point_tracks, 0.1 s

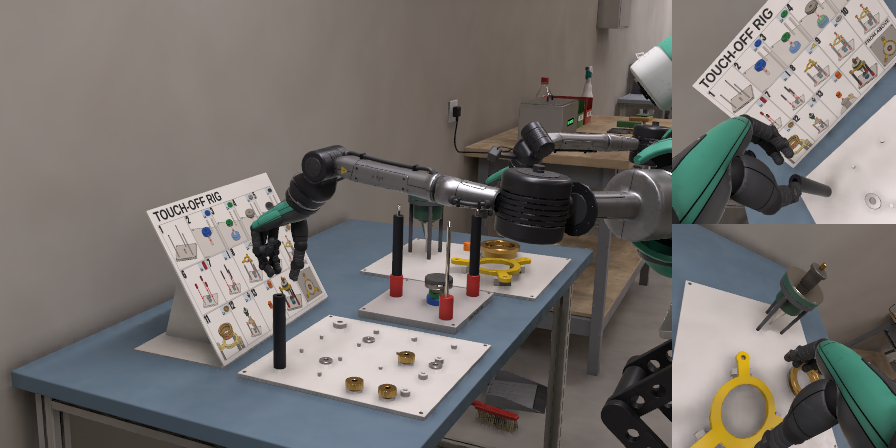R 371 -12 1958, 0 97 24, -47 -21 86, 96, tips 15 -12 123, 21 106 124, 4 106 125, -13 107 122, -28 104 102. L -89 77 1435, -1 97 24, 78 15 -60, 29, tips 15 -25 125, 24 -68 126, 6 -68 126, -10 -40 66, -21 -39 60. Base. Camera 587, 1 -97 -24
0: (498.6, 166.2, 1.929)
1: (512.3, 223.1, 1.908)
2: (480.5, 212.6, 2.008)
3: (0.015, -0.012, 0.123)
4: (0.021, 0.106, 0.124)
5: (0.004, 0.106, 0.125)
6: (-0.013, 0.107, 0.122)
7: (-0.028, 0.104, 0.102)
10: (281.9, 199.1, 1.406)
11: (293.4, 271.5, 1.420)
12: (271.8, 266.1, 1.449)
13: (0.015, -0.025, 0.125)
14: (0.024, -0.068, 0.126)
15: (0.006, -0.068, 0.126)
16: (-0.010, -0.040, 0.066)
17: (-0.021, -0.039, 0.060)
base: (0.000, 0.000, 0.000)

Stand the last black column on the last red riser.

0: (498.6, 166.2, 1.930)
1: (512.3, 223.1, 1.909)
2: (480.5, 212.6, 2.008)
10: (277.5, 201.9, 1.396)
11: (288.9, 274.8, 1.409)
12: (267.3, 269.3, 1.438)
